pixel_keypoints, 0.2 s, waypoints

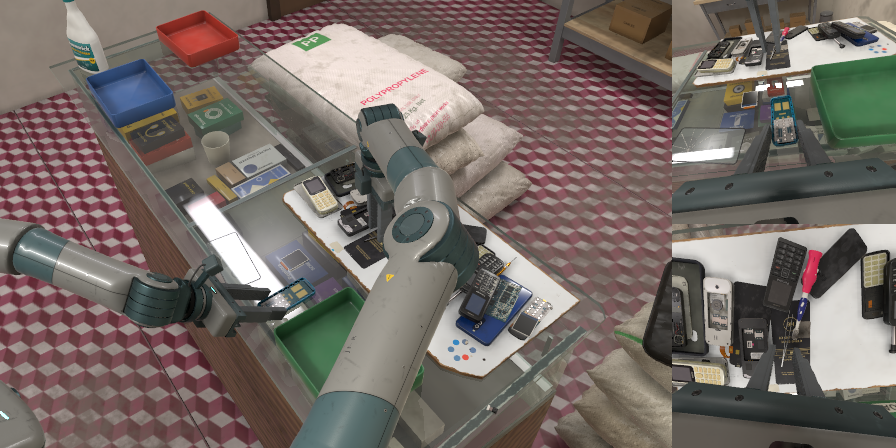R 88 10 1239, 4 70 72, 38 65 -66, 31. L -123 150 1138, 62 12 77, 60 56 -57, 46. Camera 934, -4 -69 -72

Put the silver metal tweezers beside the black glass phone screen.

R542449510538503507546524510 L386617504443633507427605502
